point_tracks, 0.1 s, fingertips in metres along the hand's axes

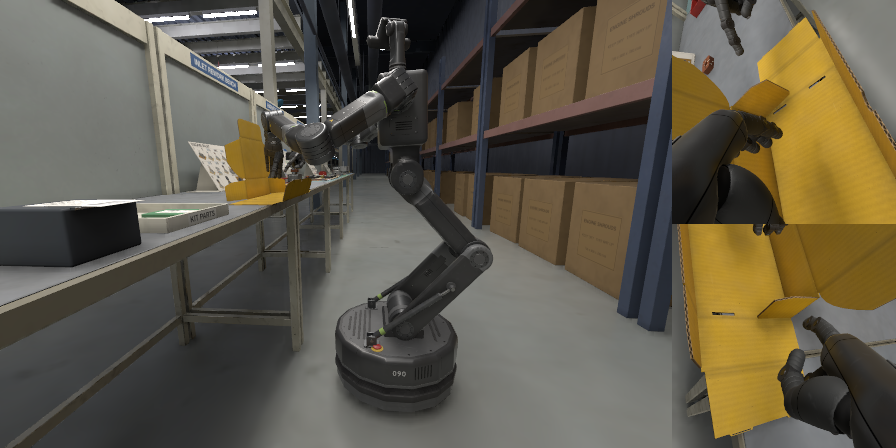R -175 -258 1518, 12 96 27, -74 27 -61, 0, tips 31 83 88, 27 143 97, 5 40 64, -10 37 59, -23 37 54. L -244 -195 1225, -14 98 13, 4 14 -99, 96, tips 15 13 122, 21 -108 123, 4 -107 125, -13 -108 121, -28 -104 102. Base. Camera 938, -2 -98 -18
0: (296.4, 147.0, 1.486)
1: (301.7, 171.2, 1.524)
2: (298.5, 171.8, 1.511)
3 thumb: (0.031, 0.083, 0.088)
4 index: (0.027, 0.143, 0.097)
5 middle: (0.005, 0.040, 0.064)
6 ring: (-0.010, 0.037, 0.059)
7 little: (-0.023, 0.037, 0.054)
10: (278.0, 144.4, 1.209)
11: (272.3, 174.3, 1.168)
12: (276.8, 174.9, 1.282)
13 thumb: (0.015, 0.013, 0.122)
14 index: (0.021, -0.108, 0.123)
15 middle: (0.004, -0.107, 0.125)
16 ring: (-0.013, -0.108, 0.121)
17 little: (-0.028, -0.104, 0.102)
base: (0.000, 0.000, 0.000)

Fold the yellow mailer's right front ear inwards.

0: (296.3, 147.1, 1.486)
1: (301.7, 171.3, 1.524)
2: (298.4, 172.0, 1.512)
4 index: (0.027, 0.143, 0.096)
10: (279.5, 137.9, 1.208)
11: (277.9, 166.9, 1.161)
12: (277.6, 169.5, 1.274)
13 thumb: (0.015, 0.013, 0.123)
14 index: (0.021, -0.107, 0.123)
17 little: (-0.028, -0.105, 0.101)
